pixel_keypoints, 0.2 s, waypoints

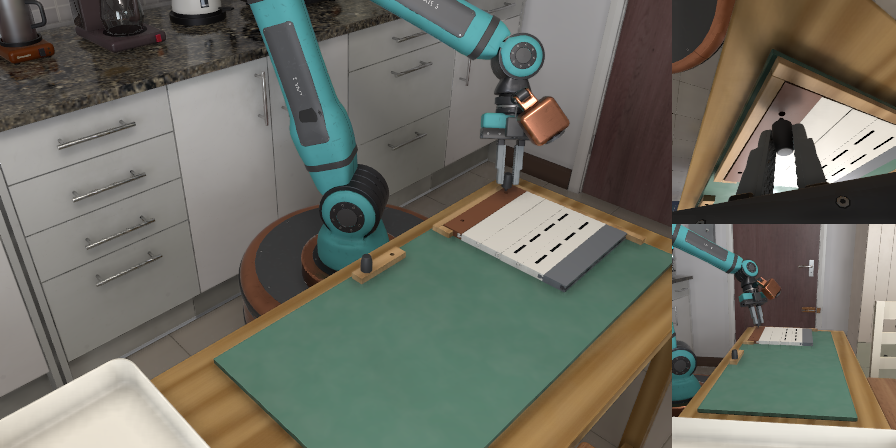R 330 -88 1185, -4 99 13, 99 5 -10, 18. Camera 1377, -1 -84 -55

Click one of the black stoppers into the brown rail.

R674339503664432502674434504
